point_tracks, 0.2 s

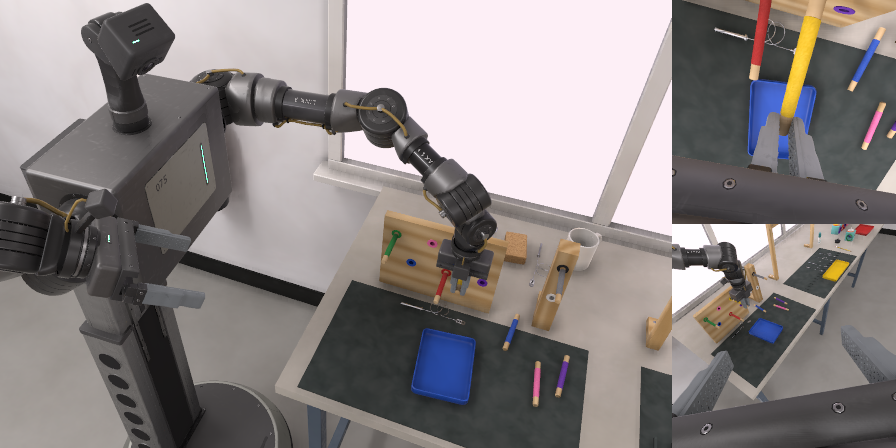R -196 60 781, 83 21 52, 34 55 -76, 110. L 278 145 1347, 1 72 70, 93 25 -26, 11. Base. Camera 1204, 1 -74 -67
0: (90.2, 251.5, 0.718)
1: (178.8, 240.0, 0.830)
2: (193.1, 300.9, 0.731)
10: (465.5, 250.5, 1.264)
11: (464.6, 288.7, 1.343)
12: (451.0, 284.9, 1.352)
base: (0.000, 0.000, 0.000)

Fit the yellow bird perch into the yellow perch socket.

0: (89.9, 250.7, 0.719)
1: (178.5, 239.4, 0.831)
2: (192.8, 300.0, 0.732)
10: (465.5, 248.7, 1.268)
11: (462.2, 286.1, 1.349)
12: (453.5, 283.7, 1.355)
